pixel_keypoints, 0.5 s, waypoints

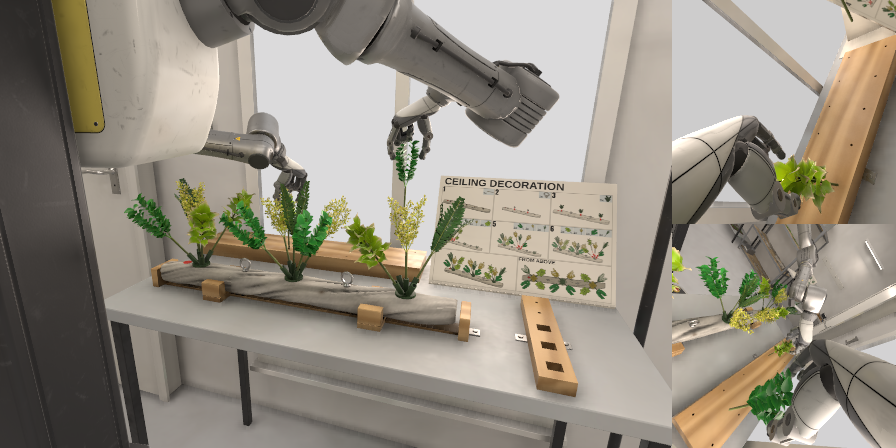R 182 -177 1007, 3 84 55, -100 -2 9, 38, tips 12 13 134, 16 86 135, 7 48 68, -11 46 60. L -136 -67 1141, -21 85 48, -71 20 -67, 34, tips 13 -16 134, 16 -85 135, 6 -47 80, -11 -43 71. Base. Camera 397, 0 -96 -27

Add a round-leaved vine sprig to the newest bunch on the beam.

R611291340604366380585365369t500509499i500492499m500500500 L459406499444466498460461503t500499500i500500500m500500500r500500499 B500500501
